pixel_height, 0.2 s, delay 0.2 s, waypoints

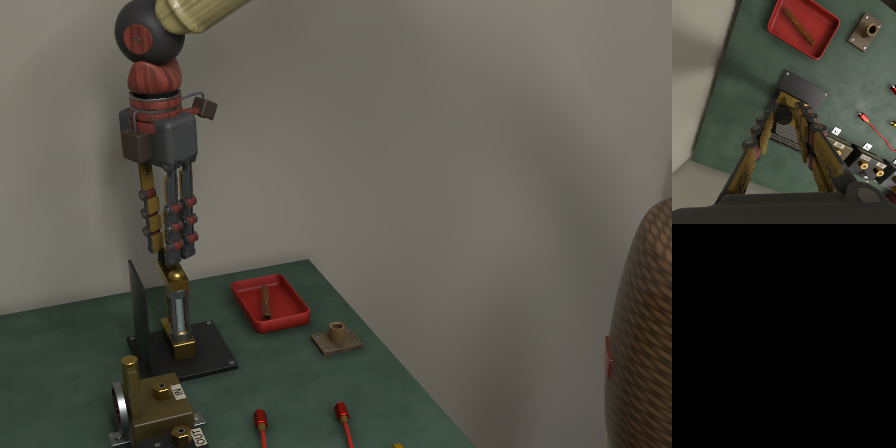R -217 498 1024, 0 100 0, 81 0 -59, 33. Camera 654, 1 42 91, 100 -1 0

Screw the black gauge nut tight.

R166241156499401500500
